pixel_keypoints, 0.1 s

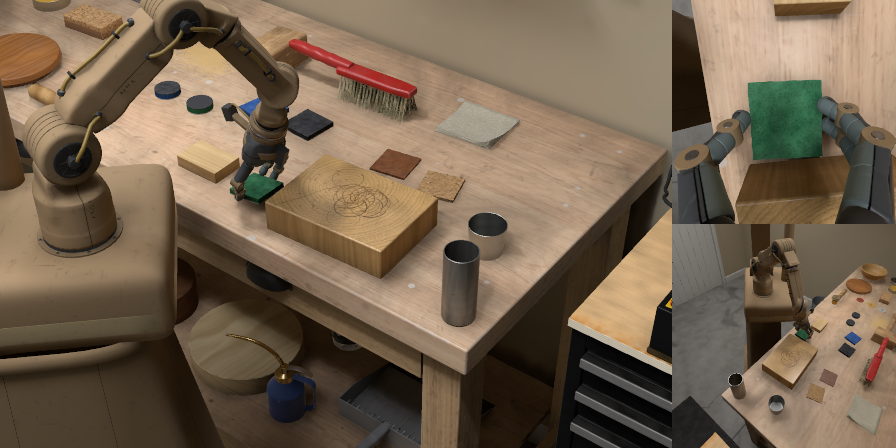R -132 -66 1812, -21 60 77, 63 -52 58, 55, tips 0 -34 122, 10 33 123, -10 37 123. Camera 1986, -3 -78 -62

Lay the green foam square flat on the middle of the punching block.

R429342484404429491440402484t500500499i500501500m500497500
